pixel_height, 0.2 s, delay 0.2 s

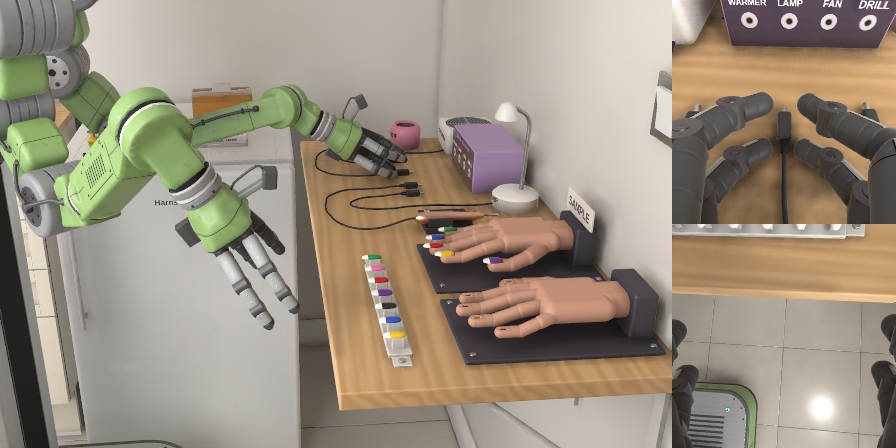R -83 489 934, 52 85 13, 17 5 -98, 126, tips 18 -74 147, 18 74 147, -18 74 147, -18 -74 147. L 118 550 1562, 87 48 6, 7 0 -100, 15, tips 18 16 146, 18 -15 146, -18 -16 147, -18 16 146. Base. Camera 578, 0 40 92, 100 0 0

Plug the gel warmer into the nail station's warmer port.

R271280088 L394163025500500500491t500495500i500504500m500505500r500496500
